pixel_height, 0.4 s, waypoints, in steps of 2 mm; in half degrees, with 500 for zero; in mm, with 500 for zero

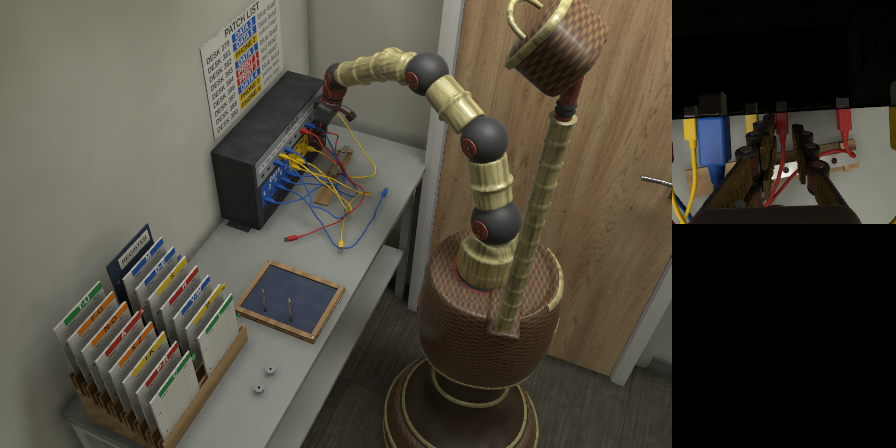R -59 1396 1797, -24 96 12, 44 0 90, 19. Camera 2308, 0 71 71, 100 0 0

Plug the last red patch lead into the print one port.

R320141455501500500501
